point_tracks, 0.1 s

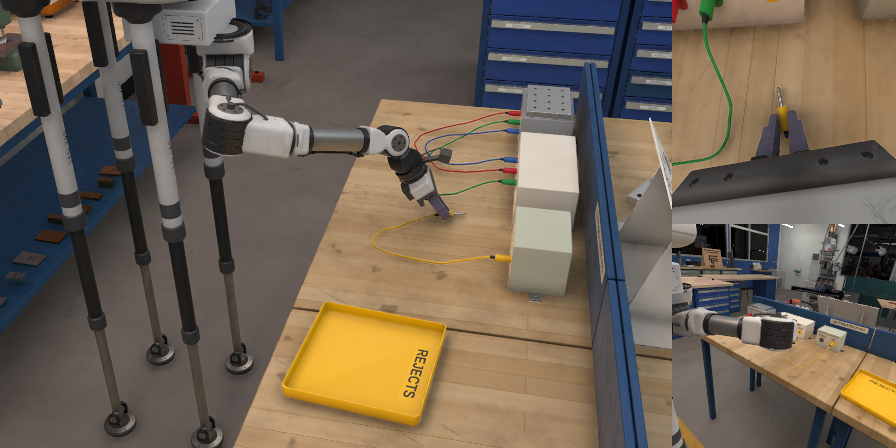R 246 -30 1772, 58 67 47, 4 55 -83, 12. Base. Camera 971, -1 -83 -55
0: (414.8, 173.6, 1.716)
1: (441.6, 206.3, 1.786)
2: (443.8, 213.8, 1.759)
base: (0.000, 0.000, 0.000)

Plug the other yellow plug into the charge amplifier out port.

0: (415.2, 172.0, 1.714)
1: (442.4, 206.1, 1.779)
2: (443.8, 210.9, 1.762)
